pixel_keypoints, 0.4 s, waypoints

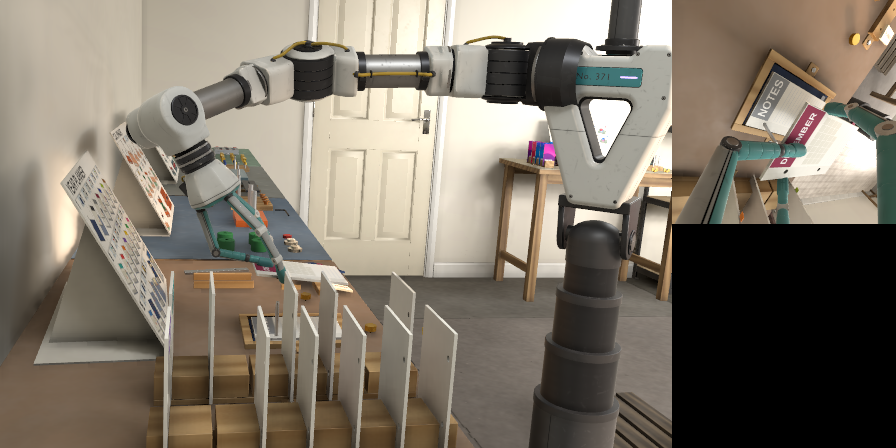R -123 83 1176, 44 86 27, 88 -47 7, 89, tips 0 23 184, 57 30 202, -57 31 202. Base. Camera 1222, 6 -98 -19

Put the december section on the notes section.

R387512512401623513449579511t500500500i491499501m510499501 B500500500
